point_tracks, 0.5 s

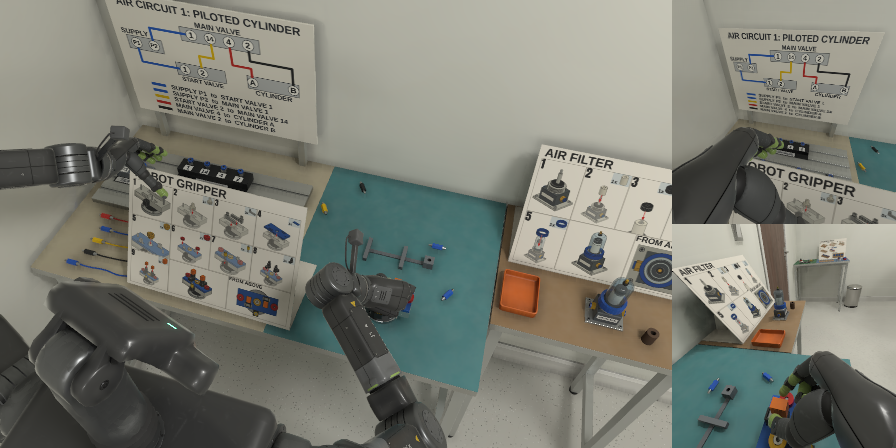R 133 131 1237, 22 0 97, 94 28 -21, 13, tips 15 27 124, 15 67 125, 6 44 72, -10 40 64, -21 38 59. L -359 -105 1168, 57 41 71, 23 75 -62, 96, tips 15 12 123, 21 -106 124, 4 -106 125, -13 -107 122, -28 -104 102. Base. Camera 1159, 0 -64 -77
0: (388.8, 289.6, 1.120)
1: (388.7, 280.9, 1.240)
2: (403.4, 285.5, 1.233)
3: (0.015, 0.027, 0.124)
4: (0.015, 0.067, 0.125)
5: (0.006, 0.044, 0.072)
6: (-0.010, 0.040, 0.064)
7: (-0.021, 0.038, 0.059)
10: (110.8, 141.8, 1.082)
11: (161.6, 192.0, 1.132)
12: (159.3, 152.8, 1.204)
13: (0.015, 0.012, 0.123)
14: (0.021, -0.106, 0.124)
15: (0.004, -0.106, 0.125)
16: (-0.013, -0.107, 0.122)
17: (-0.028, -0.104, 0.102)
base: (0.000, 0.000, 0.000)

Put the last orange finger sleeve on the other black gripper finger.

0: (388.4, 287.1, 1.091)
1: (388.5, 278.5, 1.211)
2: (403.3, 283.1, 1.204)
4: (0.015, 0.066, 0.125)
5: (0.006, 0.043, 0.074)
6: (-0.010, 0.040, 0.066)
7: (-0.021, 0.039, 0.060)
10: (110.9, 141.7, 1.082)
11: (161.6, 192.0, 1.132)
12: (159.4, 152.8, 1.203)
